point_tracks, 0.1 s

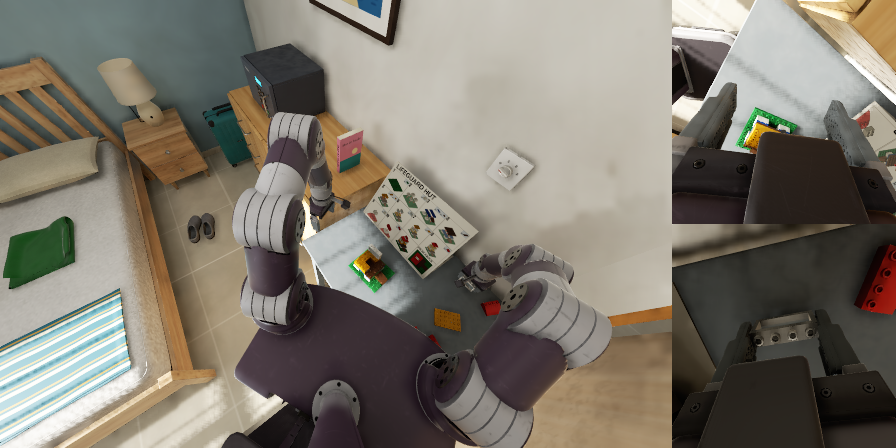R 535 233 900, 18 46 87, 53 70 -48, 63. L -48 -21 878, 0 52 85, 51 -73 45, 94. Base. Camera 936, 0 -53 -85
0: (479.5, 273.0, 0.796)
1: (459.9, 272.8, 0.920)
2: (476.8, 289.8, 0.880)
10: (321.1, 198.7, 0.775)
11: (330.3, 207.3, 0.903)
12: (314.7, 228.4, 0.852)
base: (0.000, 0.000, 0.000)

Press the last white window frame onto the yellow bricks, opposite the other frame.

0: (468.8, 275.3, 0.781)
1: (448.7, 277.8, 0.900)
2: (466.7, 289.3, 0.870)
10: (320.9, 198.7, 0.775)
11: (330.2, 207.3, 0.903)
12: (314.6, 228.4, 0.852)
